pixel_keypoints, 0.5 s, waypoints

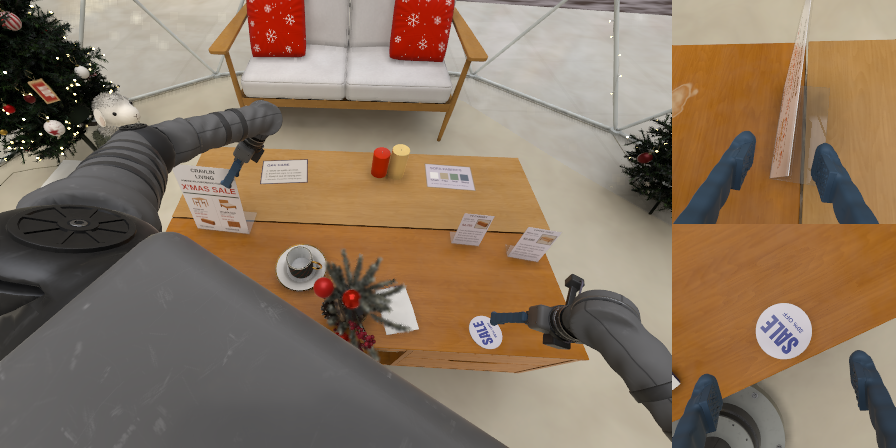R 460 255 687, 7 39 92, 94 28 -19, 110. L -339 -152 896, -59 54 60, 12 -68 72, 50. Camera 1415, 0 -56 -83

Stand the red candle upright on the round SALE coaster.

R714648500 L409391502396426486393433519
